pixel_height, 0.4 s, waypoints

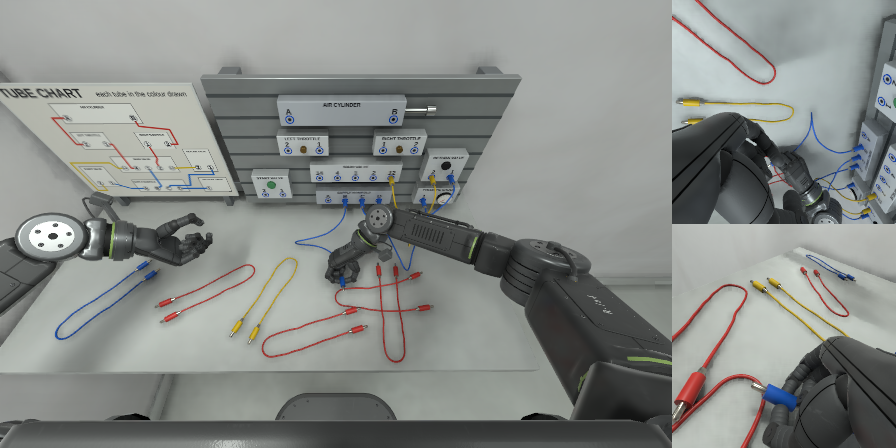R 15 605 284, 1 91 -40, -100 0 -2, 2, tips 15 28 89, 16 48 90, 5 37 60, -8 34 53, -18 33 48. L -245 391 299, 88 -3 47, -7 -100 5, 15, tips 14 -21 91, 14 -59 92, 5 -37 62, -9 -34 55, -18 -33 50. Base. Head 0 52. Camera 613, 0 78 62, 100 0 0

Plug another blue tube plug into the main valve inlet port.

R340280022500500500498t501506499i501494499m500500496r500500497l500500497 L208227221500500500501t500500500i500500500m500500500r500500499l500500500 B500500500 E500499
